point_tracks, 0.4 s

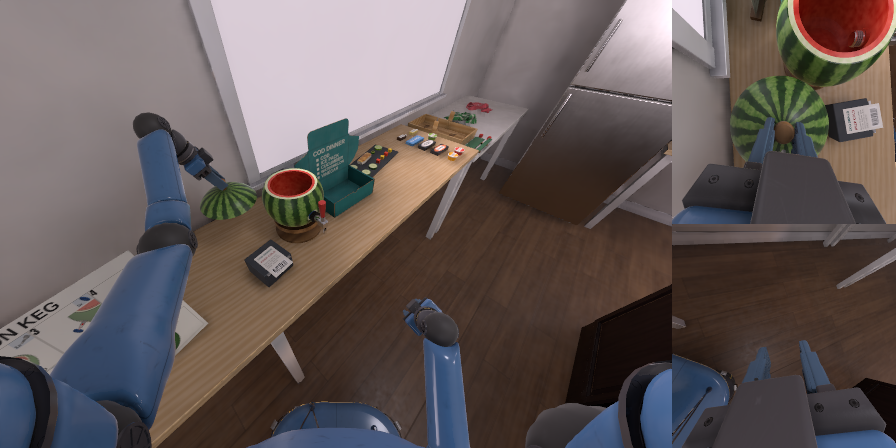R 254 280 740, 6 16 99, 74 -67 6, 42. L -385 -139 748, 34 44 83, 53 64 -56, 27. Base. Camera 713, 0 -70 -72
0: (424.0, 317.0, 0.621)
1: (405.2, 314.3, 0.738)
2: (418.7, 301.3, 0.742)
10: (188.1, 156.5, 0.648)
11: (221.5, 185.2, 0.735)
12: (218.0, 177.6, 0.761)
base: (0.000, 0.000, 0.000)

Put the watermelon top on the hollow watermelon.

0: (424.6, 317.6, 0.620)
1: (405.6, 314.7, 0.737)
2: (419.1, 301.7, 0.740)
10: (191.0, 132.9, 0.612)
11: (225.3, 163.3, 0.707)
12: (221.0, 158.7, 0.724)
